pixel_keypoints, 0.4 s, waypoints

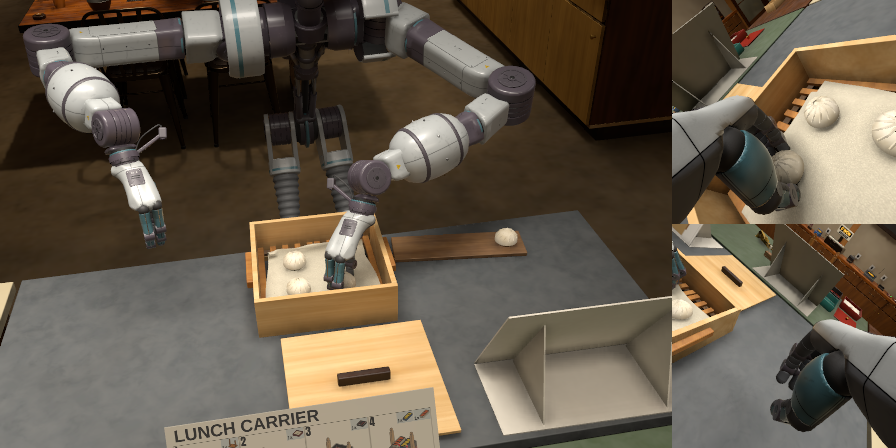R -412 22 1638, 4 82 56, 39 50 -77, 24, tips 21 35 153, 30 80 155, 6 80 154. L 18 132 1707, 4 82 57, 42 -53 74, 44, tips 21 -24 153, 30 -89 155, 6 -89 154. Base. Camera 1125, -4 -83 -56

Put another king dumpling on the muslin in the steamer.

R309446499317505501321522498t500501500i500500500m500501500 L505520499513567503499597496t500509500i500488500m500489500 B500500500
